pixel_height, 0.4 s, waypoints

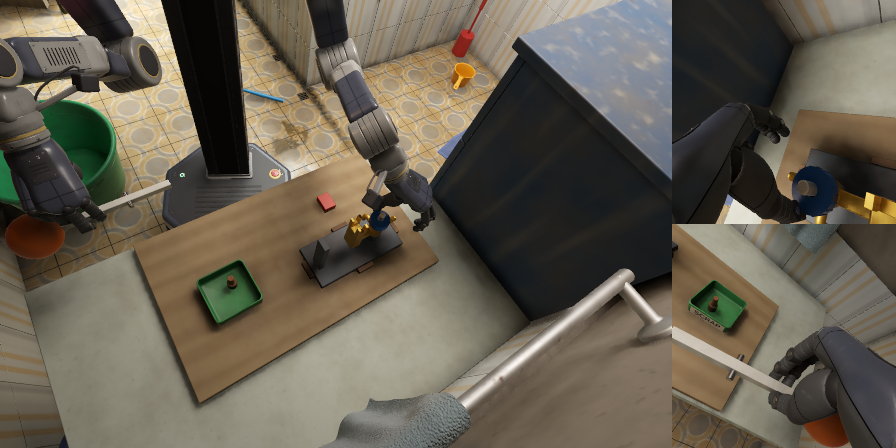R -314 579 287, 0 100 0, 53 0 -85, 7, tips 15 33 124, 25 54 126, 6 55 125, -10 43 56, -22 42 51. L 238 668 369, 0 100 0, -97 0 24, 76, tips 8 3 123, 24 -87 125, 7 -88 126, -10 -40 66, -22 -39 59. Base. Camera 783, 13 88 45, 99 -15 0

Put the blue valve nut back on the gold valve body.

R092214203500500500493t503517494i497491496m500492496r500500500l501499501 L406216115500496500490t508490501i500500500r500500500l500500500 B500500500
